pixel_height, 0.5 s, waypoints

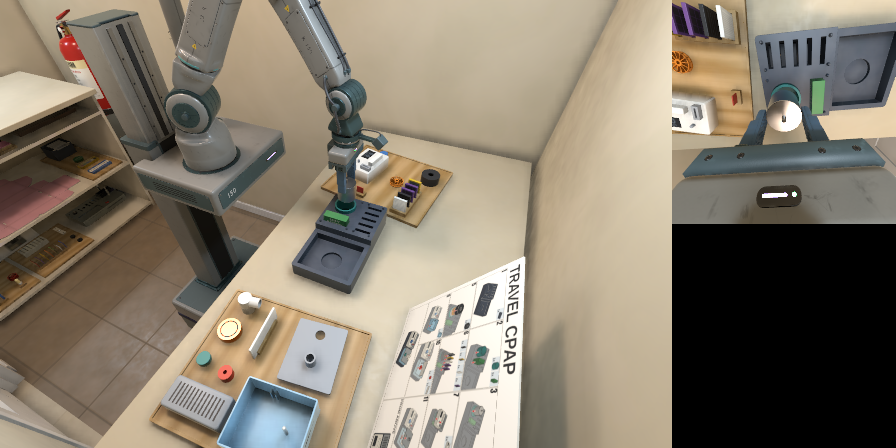R 16 534 685, 0 100 0, -42 1 -91, 49. Base. Camera 679, -2 71 70, 100 2 0

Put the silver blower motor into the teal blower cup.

R345187128499499500496 B500500500
